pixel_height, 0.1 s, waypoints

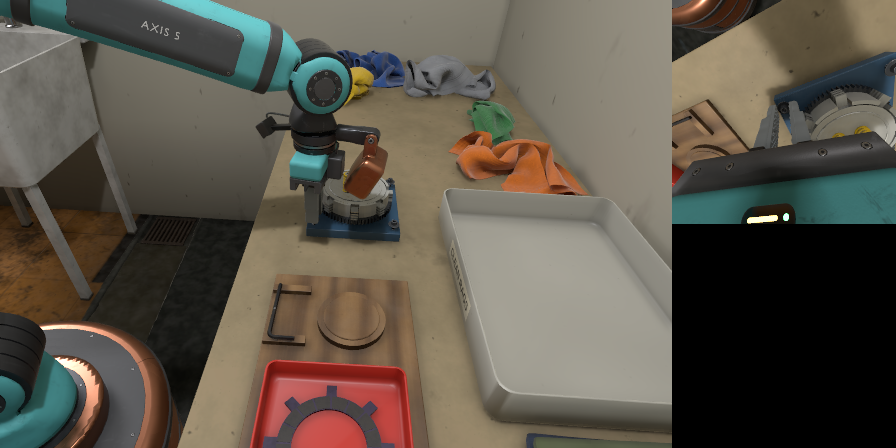R -21 412 571, 0 100 0, 21 0 98, 16. Camera 460, 2 61 79, 100 -4 0

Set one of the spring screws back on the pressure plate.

R313212045500500500500
